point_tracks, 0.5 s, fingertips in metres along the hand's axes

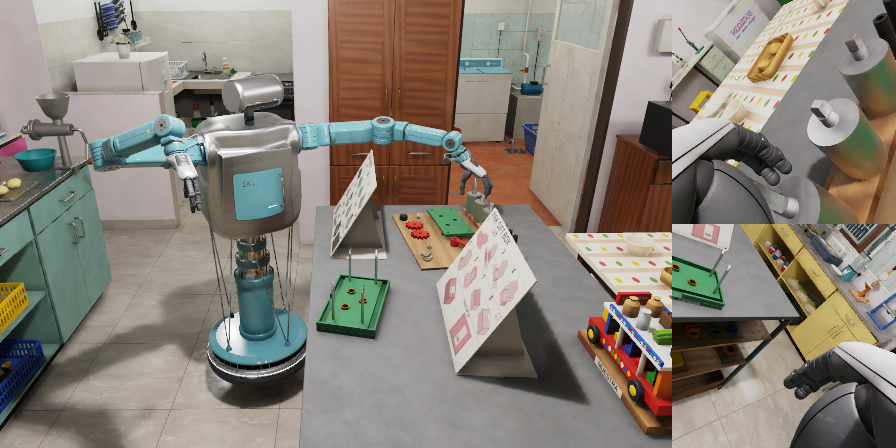R -421 -68 1559, 1 91 41, 47 36 -81, 96, tips 15 -12 123, 21 106 124, 4 106 125. L 542 -121 2100, 0 91 41, -92 -15 35, 72, tips 15 -3 124, 24 -90 126, 7 -90 126. Base. Camera 854, -1 -91 -41
0: (185.6, 160.1, 1.510)
1: (185.7, 193.5, 1.605)
2: (195.7, 206.3, 1.512)
3 thumb: (0.015, -0.012, 0.123)
4 index: (0.021, 0.106, 0.124)
5 middle: (0.004, 0.106, 0.125)
10: (476.4, 162.9, 2.051)
11: (461.4, 190.7, 2.116)
12: (485.2, 193.8, 2.084)
13 thumb: (0.015, -0.003, 0.124)
14 index: (0.024, -0.090, 0.126)
15 middle: (0.007, -0.090, 0.126)
base: (0.000, 0.000, 0.000)

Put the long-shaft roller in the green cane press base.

10: (476.3, 164.2, 2.053)
11: (462.4, 192.0, 2.116)
12: (483.9, 194.9, 2.087)
13 thumb: (0.015, -0.009, 0.124)
14 index: (0.024, -0.086, 0.126)
15 middle: (0.007, -0.085, 0.126)
